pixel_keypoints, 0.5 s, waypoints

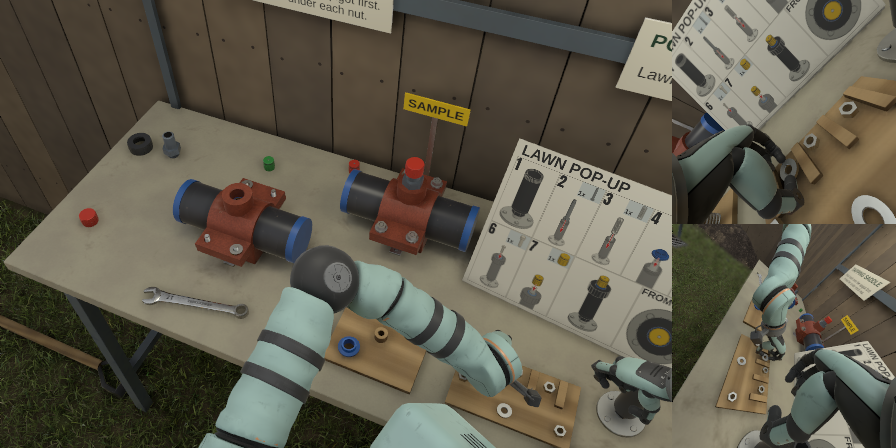R 404 251 882, 0 63 78, -60 -62 51, 22, tips 14 15 91, 14 63 91, 5 36 62. L 276 252 1089, 0 63 77, -40 71 -58, 10, tips 14 -23 91, 15 -55 92, 5 -37 57. Base. Camera 1018, -1 -63 -77

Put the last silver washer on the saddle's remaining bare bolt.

R734708594723777584700744585t500500499i500500500m500500500 L662619453644681460651669453t501492496i502509496m500499497 B500500500
